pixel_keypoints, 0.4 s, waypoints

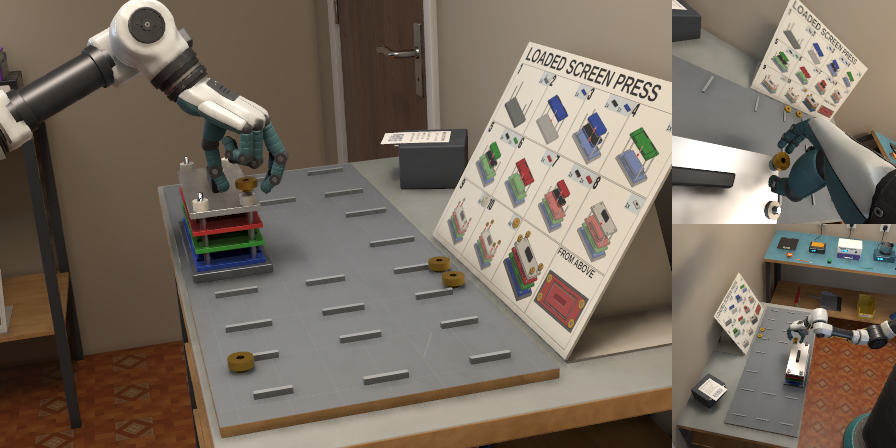R -116 -55 1233, 7 94 32, 99 -3 -13, 42, tips 15 19 125, 24 75 126, 6 76 125, -10 41 63, -21 40 57. Base. Camera 1327, -7 -95 -32

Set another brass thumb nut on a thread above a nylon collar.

R397279492382420492432417492t500500500i501499500m500499500r500500503l501499502 B500500500
